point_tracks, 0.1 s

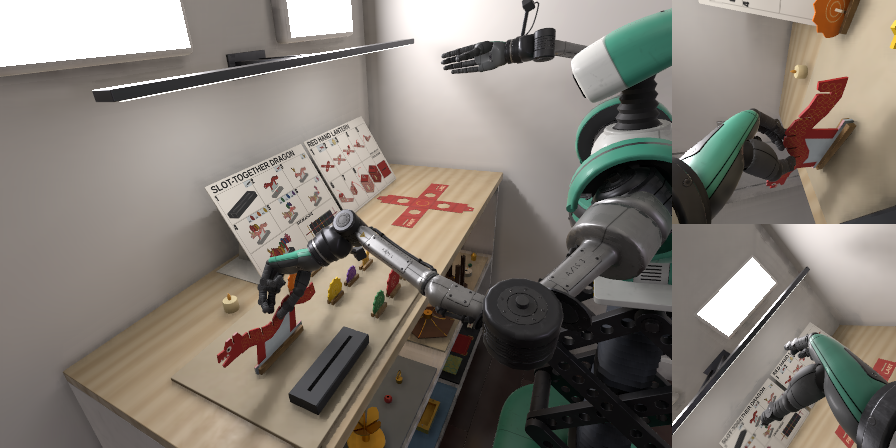R 320 -454 1080, -97 24 3, -7 -40 91, 96, tips 15 -12 123, 21 106 124, 4 106 125, -13 107 122, -28 104 102. L -120 168 778, -36 92 -17, 82 23 -52, 16, tips 15 -31 124, 24 -62 125, 6 -61 126, -10 -40 66, -21 -39 60. Base. Camera 580, -10 -90 -43
0: (494.8, 45.9, 1.077)
1: (459.4, 57.6, 1.027)
2: (444.9, 56.7, 1.133)
3: (0.015, -0.012, 0.123)
4: (0.021, 0.106, 0.124)
5: (0.004, 0.106, 0.125)
6: (-0.013, 0.107, 0.122)
7: (-0.028, 0.104, 0.102)
10: (297.4, 251.5, 0.799)
11: (281.2, 311.1, 0.769)
12: (267.6, 304.9, 0.788)
13: (0.015, -0.031, 0.124)
14: (0.024, -0.062, 0.125)
15: (0.006, -0.061, 0.126)
16: (-0.010, -0.040, 0.066)
17: (-0.021, -0.039, 0.060)
base: (0.000, 0.000, 0.000)

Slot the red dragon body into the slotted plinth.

0: (494.8, 46.0, 1.077)
1: (459.4, 57.6, 1.028)
2: (444.8, 56.8, 1.134)
10: (299.1, 258.7, 0.806)
11: (281.3, 317.3, 0.779)
12: (271.0, 312.4, 0.793)
13: (0.015, -0.035, 0.124)
14: (0.024, -0.057, 0.125)
15: (0.006, -0.055, 0.126)
16: (-0.010, -0.039, 0.066)
